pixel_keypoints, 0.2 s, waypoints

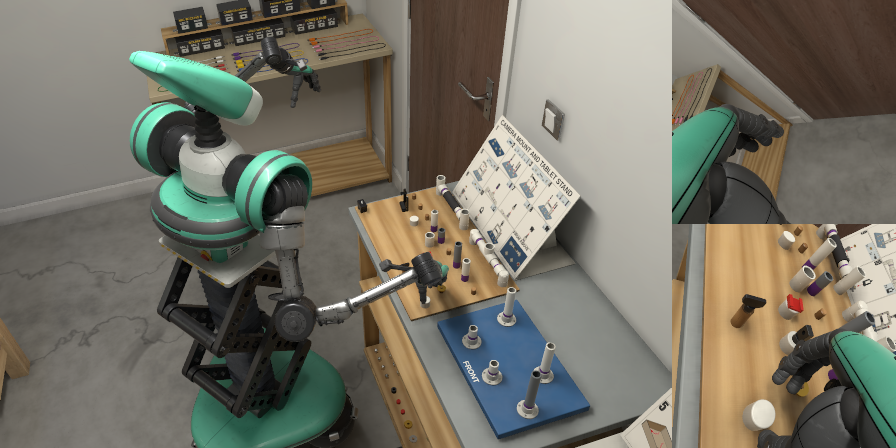R 238 180 1636, 7 75 66, 26 -66 71, 41, tips 15 19 124, 24 75 125, 6 75 125, -10 40 66, -21 39 59. L -98 -410 1964, 7 75 66, -63 55 -55, 96, tips 15 12 123, 21 -106 124, 4 -106 125, -12 -107 122, -28 -104 102. Base. Camera 1298, -7 -75 -66

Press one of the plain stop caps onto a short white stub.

R588560507586619507589594506t500500500r500500499l500500500 L465257500457320500480297500 B500500500
